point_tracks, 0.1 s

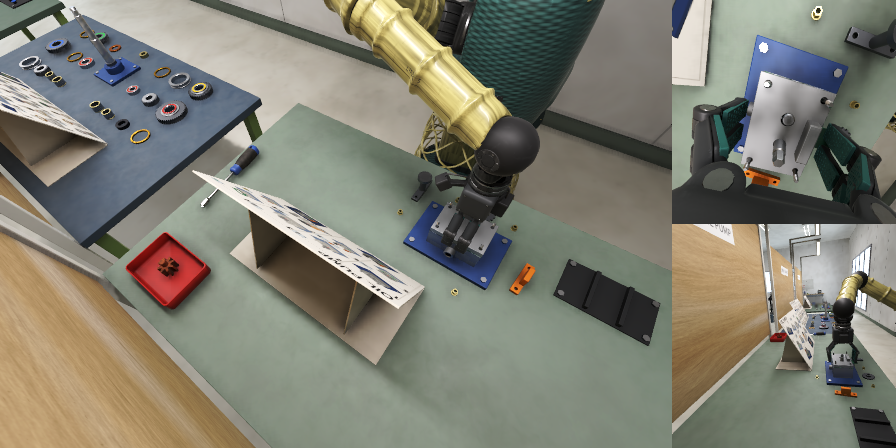R 273 5 673, 8 52 85, 59 -71 38, 94. Base. Camera 674, -8 -52 -85
0: (481.7, 190.7, 0.571)
1: (451.9, 245.0, 0.652)
2: (475.5, 206.7, 0.695)
base: (0.000, 0.000, 0.000)

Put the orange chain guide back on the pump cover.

0: (484.0, 187.3, 0.562)
1: (453.7, 242.9, 0.642)
2: (477.1, 204.0, 0.685)
